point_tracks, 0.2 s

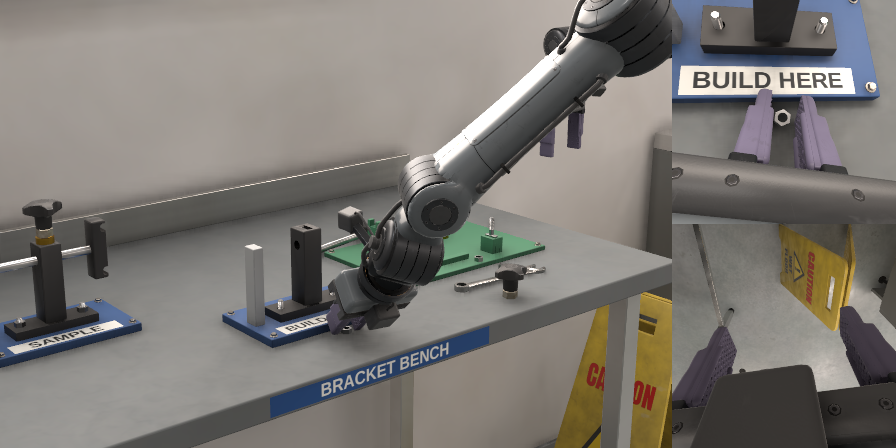R 460 -159 2295, 1 96 28, 68 -21 70, 94. L 13 126 1478, -34 45 82, 89 -13 44, 22. Base. Camera 557, -1 -96 -28
0: (562.6, 87.3, 2.261)
1: (544.6, 150.1, 2.254)
2: (574.4, 141.0, 2.335)
10: (379.1, 281.3, 1.379)
11: (359.4, 315.8, 1.487)
12: (330.9, 321.2, 1.469)
base: (0.000, 0.000, 0.000)

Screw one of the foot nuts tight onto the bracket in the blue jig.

0: (562.6, 87.1, 2.261)
1: (544.5, 150.0, 2.255)
2: (574.3, 140.8, 2.335)
10: (379.1, 281.2, 1.379)
11: (352.0, 317.2, 1.482)
12: (338.6, 319.7, 1.474)
